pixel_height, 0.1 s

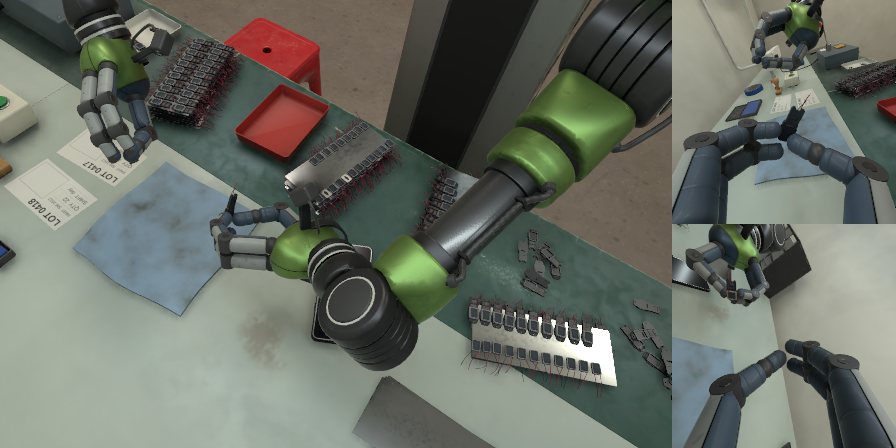R -207 425 365, 28 21 -94, -37 -88 -30, 0, tips 0 -6 144, 12 10 146, -12 10 147. L -93 487 312, -87 24 44, 50 37 78, 4, tips 0 12 129, 12 -11 131, -12 -7 130. Camera 621, 7 84 54, 100 -9 0

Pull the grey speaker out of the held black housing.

R126148196500500500500t500499500i500501501m500500500 L224215156499498521496t500498499i500503499m500500500
